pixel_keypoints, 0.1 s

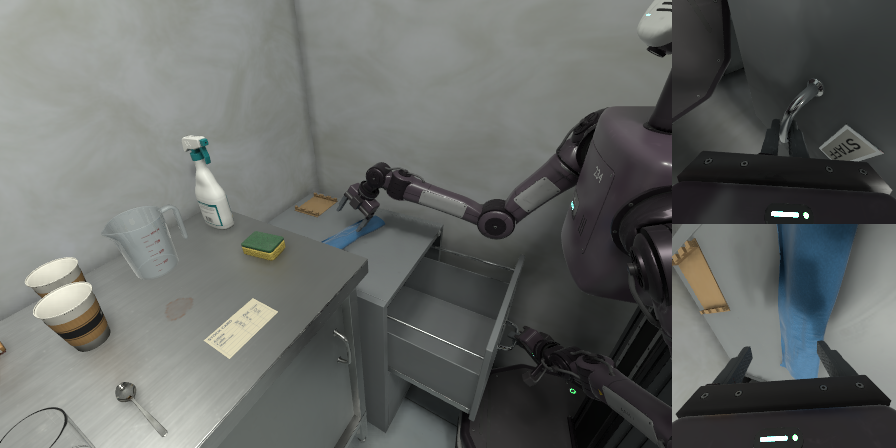R 49 -20 1157, -41 64 65, 65 71 -28, 93. L 543 346 992, -10 6 99, -64 -77 -2, 12. Base. Camera 1401, -9 -84 -54

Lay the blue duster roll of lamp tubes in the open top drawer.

R524454502503478508524508495 L705689500674665500679673500 B500500500
